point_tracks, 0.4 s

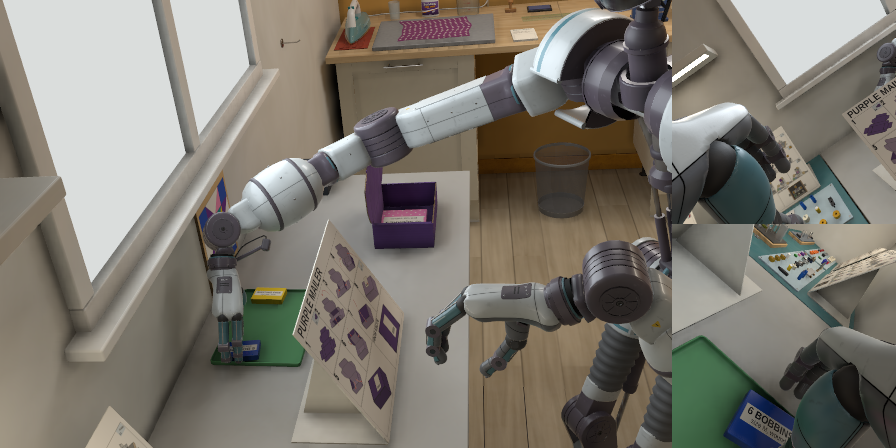R -224 267 1807, 6 89 46, 0 46 -89, 73, tips 21 11 154, 30 105 155, 6 105 154. L 190 192 1173, -30 78 54, 92 38 -3, 50, tips 21 -23 153, 30 -93 154, 6 -93 154. Base. Camera 1941, -11 -87 -48
0: (229.2, 296.6, 1.752)
1: (237.7, 329.7, 1.848)
2: (233.3, 354.2, 1.766)
3: (0.021, 0.011, 0.154)
4: (0.030, 0.105, 0.155)
5: (0.006, 0.105, 0.154)
10: (499.5, 294.6, 1.108)
11: (487.7, 364.2, 1.172)
12: (443.1, 345.7, 1.174)
13: (0.021, -0.023, 0.153)
14: (0.030, -0.093, 0.154)
15: (0.006, -0.093, 0.154)
base: (0.000, 0.000, 0.000)

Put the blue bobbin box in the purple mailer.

0: (230.6, 302.1, 1.761)
1: (238.8, 334.4, 1.858)
2: (234.4, 359.4, 1.775)
3: (0.022, 0.011, 0.154)
5: (0.005, 0.105, 0.154)
10: (500.2, 294.2, 1.107)
11: (488.3, 363.9, 1.172)
12: (443.5, 345.2, 1.174)
13: (0.021, -0.023, 0.154)
